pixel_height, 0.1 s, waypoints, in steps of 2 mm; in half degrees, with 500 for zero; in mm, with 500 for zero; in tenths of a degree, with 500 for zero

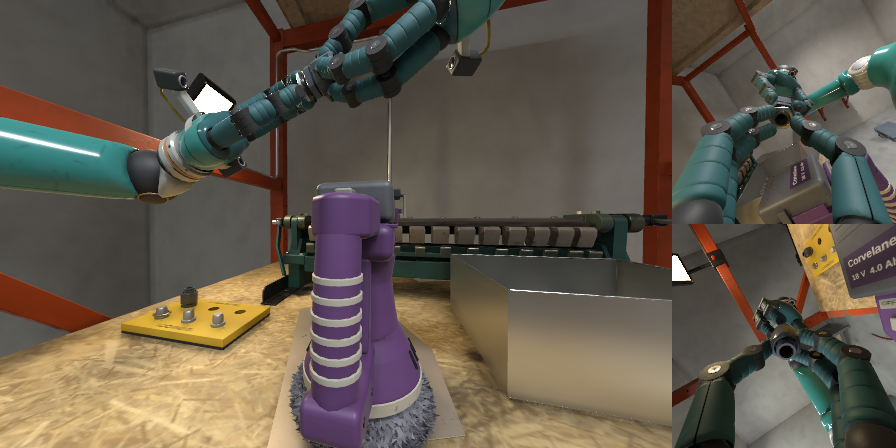R -3 -150 221, -87 33 36, 15 88 -44, 20, tips 0 -18 144, 12 21 146, -12 16 146. L -43 -130 238, 89 -30 -33, -11 57 -81, 15, tips 0 15 144, 12 -17 146, -12 -16 146. Base. Camera 1104, 0 1 100, 100 0 0

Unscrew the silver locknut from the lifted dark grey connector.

R331065627500500500486t500523489i500477490m500487495 L294092618500500500496t500497500i500502499m500502500 B500501501
